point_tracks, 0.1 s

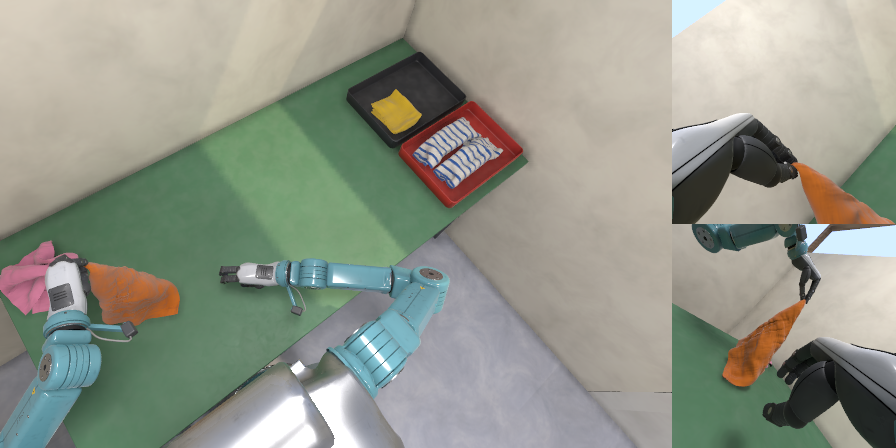R -263 149 993, -67 25 70, -74 -33 -59, 41, tips 15 19 124, 21 74 125, 4 74 125. L -506 84 756, -36 -21 91, 25 91 32, 0, tips 14 -39 125, 22 -50 126, 4 -46 125. Base. Camera 1939, 13 -39 -91
0: (258.4, 273.2, 0.909)
1: (244.1, 283.1, 1.011)
2: (223.3, 277.5, 0.975)
3: (0.015, 0.019, 0.124)
4: (0.021, 0.074, 0.125)
5: (0.004, 0.074, 0.125)
10: (61.8, 287.7, 0.647)
11: (82.0, 269.8, 0.759)
12: (77.3, 260.9, 0.753)
13: (0.014, -0.039, 0.125)
14: (0.022, -0.050, 0.126)
15: (0.004, -0.046, 0.125)
base: (0.000, 0.000, 0.000)

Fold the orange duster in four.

0: (258.4, 273.2, 0.909)
1: (244.2, 283.2, 1.011)
2: (223.3, 277.5, 0.975)
3: (0.015, 0.019, 0.125)
5: (0.004, 0.075, 0.125)
10: (61.8, 287.6, 0.647)
11: (82.0, 269.8, 0.759)
12: (77.3, 260.9, 0.753)
13: (0.016, -0.050, 0.121)
14: (0.021, -0.043, 0.123)
15: (0.004, -0.044, 0.124)
